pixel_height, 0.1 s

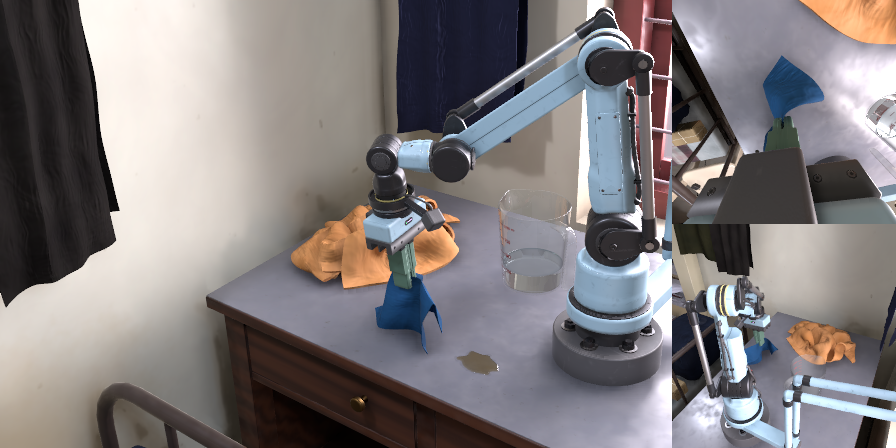R 59 743 1284, 11 99 3, 64 -9 76, 2. Camera 839, -3 45 89, 100 7 0

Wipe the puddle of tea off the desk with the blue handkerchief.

R428292079500500498501
